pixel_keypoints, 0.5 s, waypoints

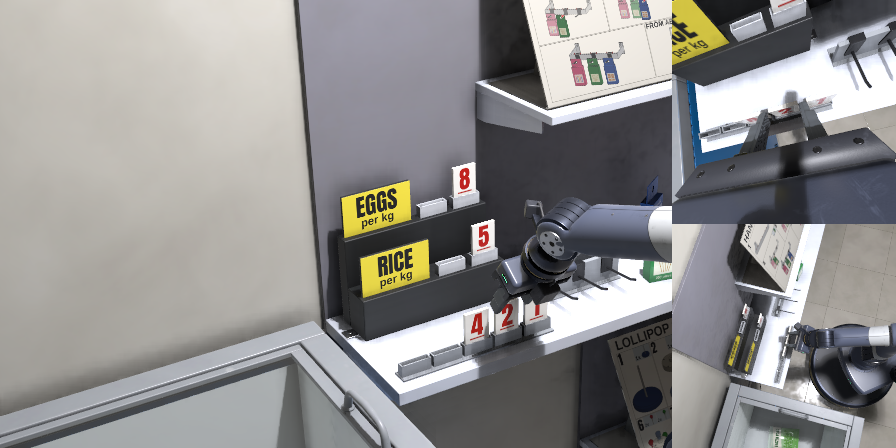R 274 119 1644, -20 50 84, 90 -24 36, 45. Base. Camera 914, -7 -90 -43

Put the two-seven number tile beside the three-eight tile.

R702560503656622502691606502 B500500500
